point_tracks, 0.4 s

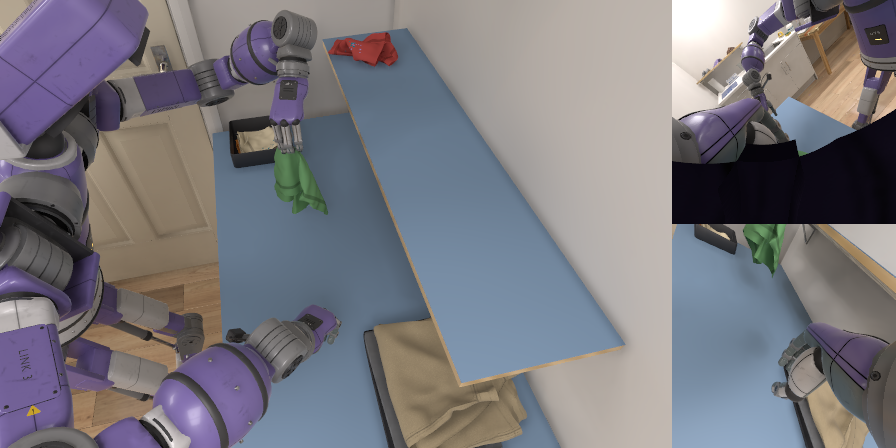R -45 228 831, 3 65 76, 47 -68 56, 28, tips 15 26 124, 21 68 125, 4 68 125, -13 69 122. L -103 -163 914, 2 71 70, 11 -70 70, 0, tips 14 -40 124, 21 -52 126, 4 -50 125, -13 -47 122. Base. Camera 1700, -3 -65 -76
0: (306.3, 311.8, 0.740)
1: (305.0, 353.3, 0.818)
2: (317.5, 332.4, 0.844)
3: (0.015, 0.026, 0.124)
4: (0.021, 0.068, 0.125)
5: (0.004, 0.068, 0.125)
6: (-0.013, 0.069, 0.122)
10: (279.4, 92.6, 0.829)
11: (286.8, 142.5, 0.921)
12: (285.0, 148.0, 0.907)
13: (0.014, -0.040, 0.124)
14: (0.021, -0.052, 0.126)
15: (0.004, -0.050, 0.125)
16: (-0.013, -0.047, 0.122)
base: (0.000, 0.000, 0.000)

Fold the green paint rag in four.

0: (306.1, 311.7, 0.740)
1: (304.9, 353.1, 0.818)
2: (317.3, 332.3, 0.845)
4: (0.020, 0.068, 0.125)
5: (0.004, 0.069, 0.125)
10: (277.0, 89.5, 0.819)
11: (284.5, 140.3, 0.911)
12: (281.6, 145.7, 0.897)
13: (0.017, -0.059, 0.117)
14: (0.020, -0.041, 0.122)
15: (0.004, -0.045, 0.122)
16: (-0.013, -0.048, 0.122)
